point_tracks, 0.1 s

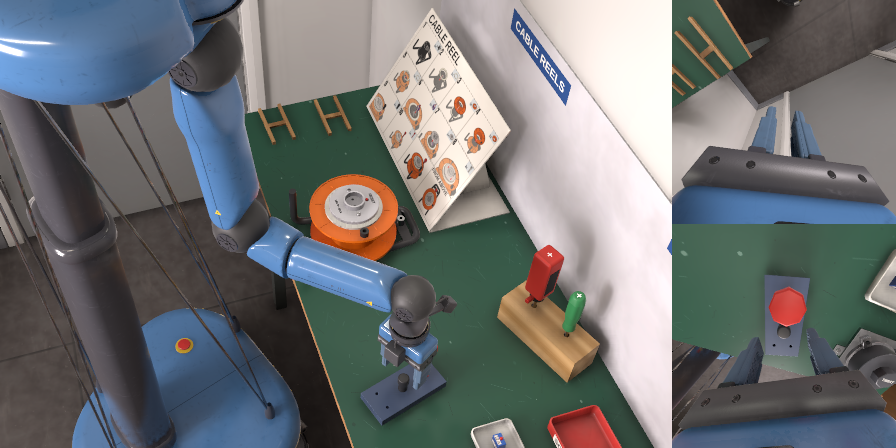R 124 263 1614, 0 64 77, 74 52 -43, 62. L -330 -437 2049, 5 52 85, -94 -27 22, 24. Base. Camera 1496, 0 -64 -77
0: (407.6, 331.9, 1.522)
1: (385.9, 354.7, 1.632)
2: (421.0, 381.2, 1.597)
10: (181.5, -5.1, 1.947)
11: (183.3, 31.4, 2.054)
12: (200.4, 35.6, 2.044)
base: (0.000, 0.000, 0.000)

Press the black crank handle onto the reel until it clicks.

0: (407.5, 333.0, 1.524)
1: (385.9, 355.6, 1.634)
2: (420.8, 382.2, 1.599)
